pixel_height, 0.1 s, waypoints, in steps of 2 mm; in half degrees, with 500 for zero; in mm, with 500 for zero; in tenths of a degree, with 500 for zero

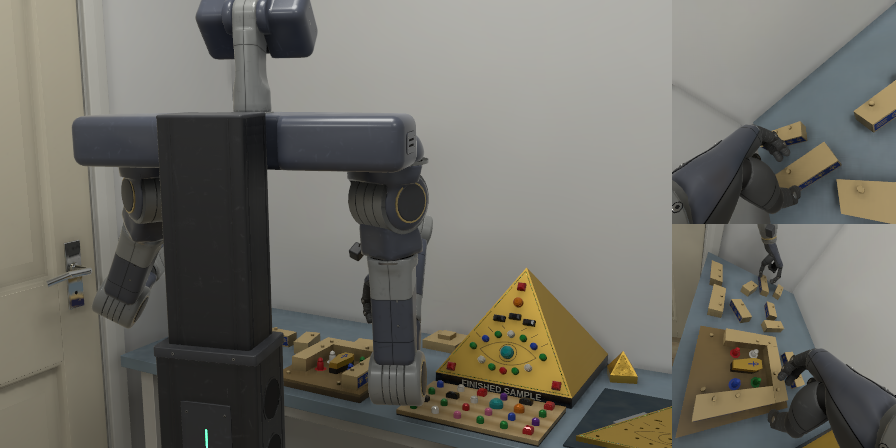R 81 491 1585, 1 100 0, -38 0 92, 42, tips 15 18 125, 24 75 125, 6 76 126, -10 40 66, -21 40 60. L -306 568 1929, 0 100 0, -55 0 -83, 43, tips 15 -18 125, 23 -76 126, 7 -76 126, -10 -40 66, -21 -39 59. Base. Camera 1423, 0 18 98, 100 2 0

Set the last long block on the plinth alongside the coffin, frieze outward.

R378319466500500500499t500500500i500500500r500500499l499500499 L216318418500501500501t500500500i500500500m500500500r500500500l500500499 B500500500
